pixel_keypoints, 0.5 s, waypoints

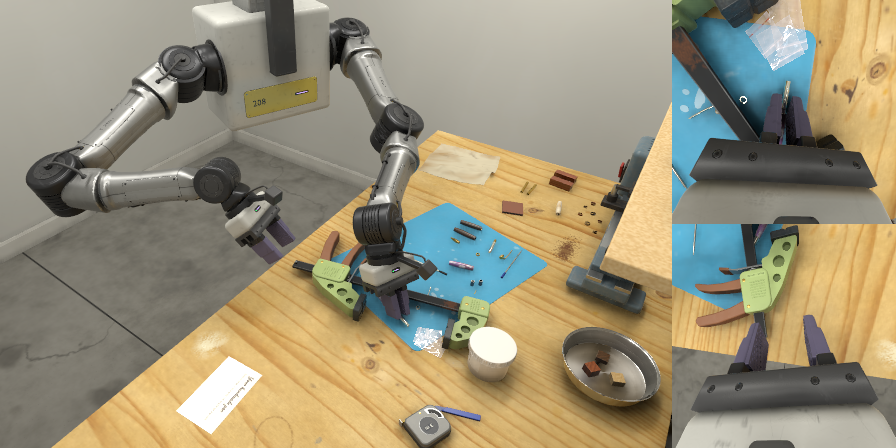R -111 45 961, 63 74 26, -36 57 -74, 46. L 117 163 945, 24 94 24, -85 32 -42, 10. Base. Camera 723, 0 -80 -61

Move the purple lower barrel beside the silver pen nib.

R401465499450518499435548499 L547531478556623481565616477 B500500500
